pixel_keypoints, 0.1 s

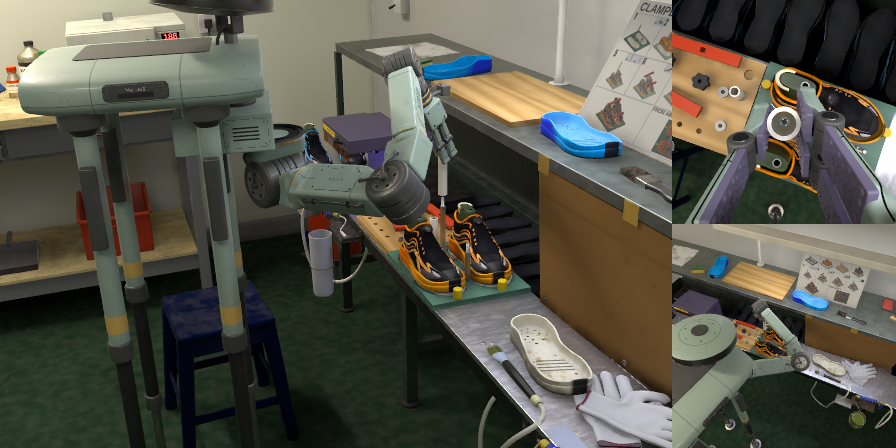R 247 -168 1870, 43 69 59, 59 29 -76, 20. Base. Camera 859, -5 -92 -38

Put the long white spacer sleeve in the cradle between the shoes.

R586337502600394500610398503
